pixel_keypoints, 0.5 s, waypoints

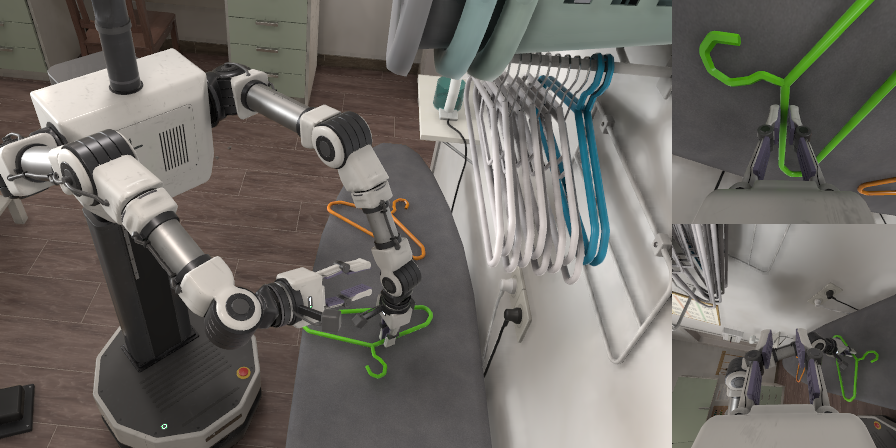R 36 85 917, 81 -20 56, 5 96 26, 30. L 122 269 1389, -7 72 69, -46 -64 62, 9. Camera 2043, 6 -72 -69

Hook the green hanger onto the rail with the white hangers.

R458610500 L547599521537644516544649524
